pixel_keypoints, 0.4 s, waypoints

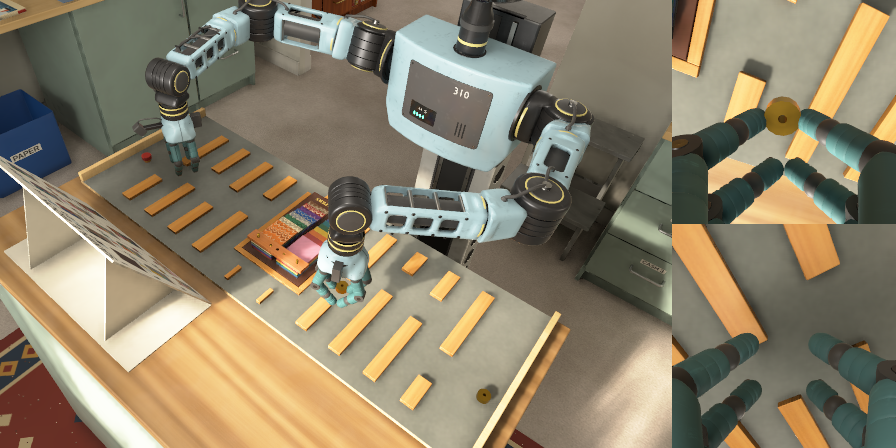R -356 -144 1226, -6 70 71, -44 -66 61, 31, tips 18 -24 131, 19 24 131, -19 24 131, -19 -24 131. L 7 126 953, -6 70 71, 96 25 -16, 18, tips 19 16 131, 19 -18 131, -19 -8 128, -19 8 128. Base. Camera 862, 6 -70 -71

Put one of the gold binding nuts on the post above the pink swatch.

R341342498352417496345396500i500499500m500499500r500500500 L510538498511606500498600497t500494498i500511497m500500500r500500500 B500483500
